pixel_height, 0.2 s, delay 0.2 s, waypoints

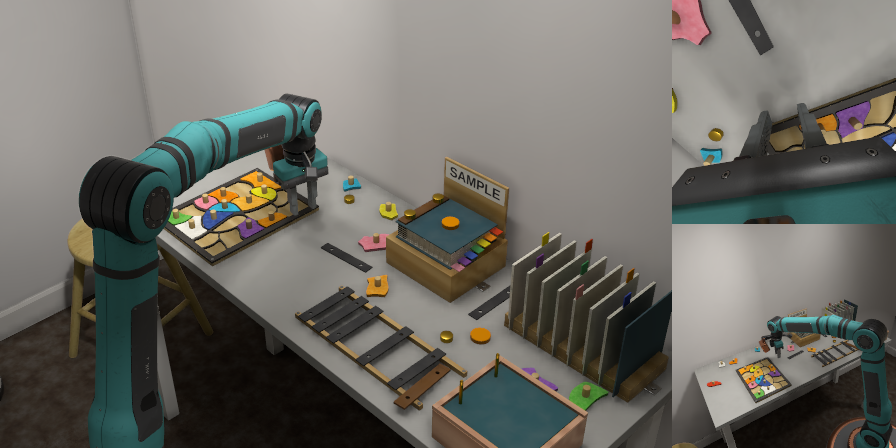R -116 1142 1672, -1 100 0, -85 0 -52, 35. Base. Camera 1212, -2 58 81, 100 4 0

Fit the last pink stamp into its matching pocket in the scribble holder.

R356214069500550499501 B500500500
